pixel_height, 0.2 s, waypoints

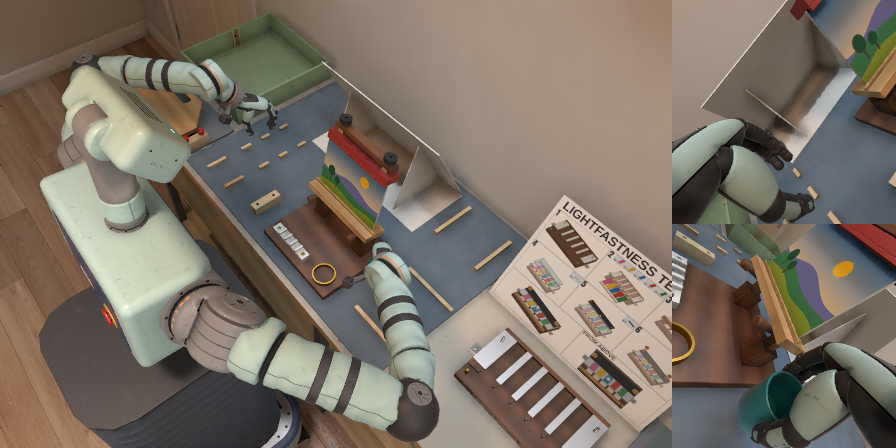R 106 1087 661, 1 99 12, 10 -12 99, 43, tips 12 9 105, 18 66 106, 4 65 105. L -177 986 1002, 2 100 -1, -88 1 -47, 38, tips 13 -14 104, 18 -64 105, 3 -65 105. Base. Camera 1192, 1 81 58, 100 -1 0

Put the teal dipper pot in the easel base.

R326264090509474500484t501511499i499492499m500496499 L260127206500500500499t500500500i500501500m500501500 B500500500
